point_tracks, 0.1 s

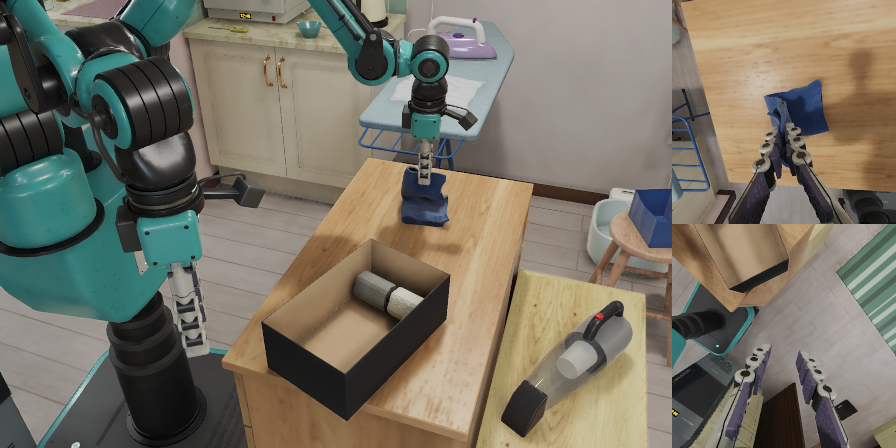R -153 108 656, 4 82 57, 22 55 -80, 39. L 182 -102 1240, 6 74 67, -23 66 -72, 5. Camera 715, -4 -82 -57
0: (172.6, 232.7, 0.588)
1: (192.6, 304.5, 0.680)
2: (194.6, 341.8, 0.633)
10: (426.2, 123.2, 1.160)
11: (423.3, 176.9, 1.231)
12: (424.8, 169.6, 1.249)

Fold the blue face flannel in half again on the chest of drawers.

0: (172.6, 233.0, 0.588)
1: (192.6, 304.7, 0.680)
2: (194.6, 342.0, 0.633)
10: (425.1, 144.8, 1.129)
11: (423.3, 192.3, 1.215)
12: (424.7, 185.0, 1.227)
